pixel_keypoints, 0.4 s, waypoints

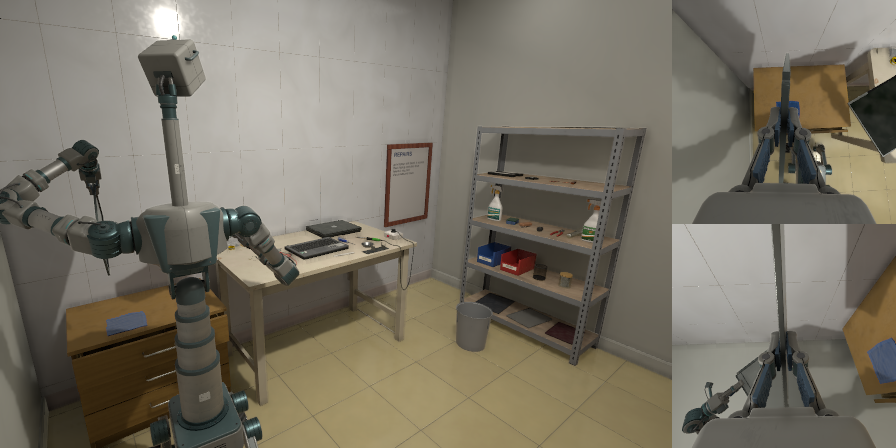R -654 2 1837, -89 -12 45, 1 96 27, 5. L -1020 -141 1556, -32 62 71, 86 -13 50, 7. Base. Camera 1532, 0 -96 -27

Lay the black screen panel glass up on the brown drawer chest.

R375535492359526499359530496 L255418500261449498257449502 B500500500
